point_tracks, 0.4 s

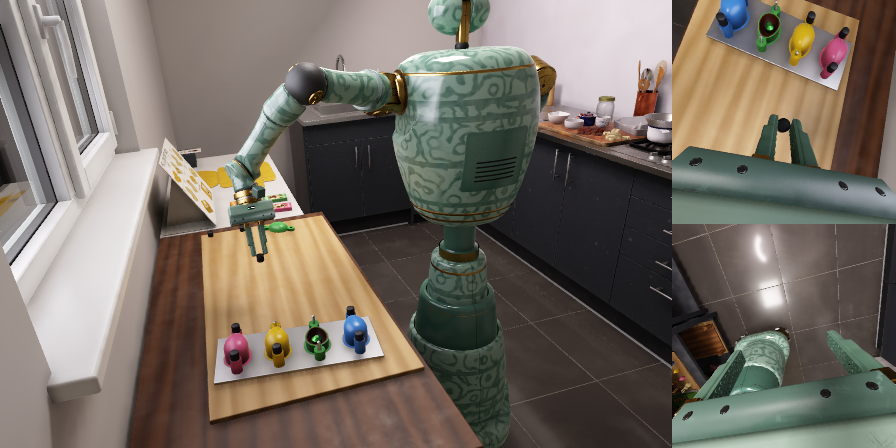R 540 -245 1926, 6 91 40, 96 -16 22, 110. L -193 67 1193, 22 97 -9, -94 19 -27, 17. Base. Camera 695, -6 -91 -40
0: (469.7, 133.2, 1.877)
1: (453.6, 164.7, 1.912)
2: (482.5, 160.4, 1.940)
10: (248.6, 203.4, 1.204)
11: (250.8, 251.2, 1.188)
12: (265.4, 248.2, 1.198)
base: (0.000, 0.000, 0.000)

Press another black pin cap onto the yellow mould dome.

0: (469.7, 133.3, 1.877)
1: (453.6, 164.7, 1.911)
2: (482.5, 160.4, 1.940)
10: (249.2, 233.1, 1.106)
11: (260.3, 284.1, 1.094)
12: (271.1, 280.2, 1.107)
